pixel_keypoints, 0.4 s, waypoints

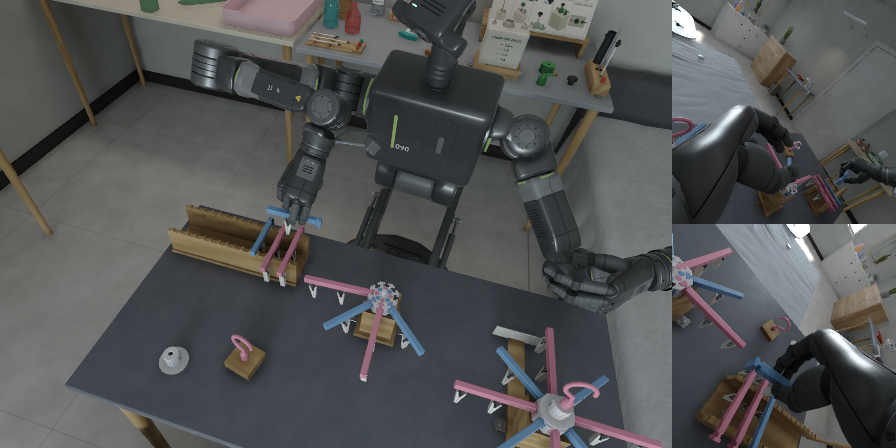R -77 -18 891, -27 60 75, -24 71 -66, 7, tips 15 35 124, 24 57 125, 7 57 125, -10 42 56, -22 42 51. L 352 68 689, -87 -25 42, 47 -62 63, 23, tips 15 -28 124, 23 -66 125, 6 -66 125, -10 -40 66, -21 -39 59. Base. Camera 861, 6 -68 -73

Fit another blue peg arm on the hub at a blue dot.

R522459458510505469503513477t502520492i498490496m499491496r500500500l500500500 L803596500719547502714577498t500500500i500500500m500500500r500500500l500500500 B500500500
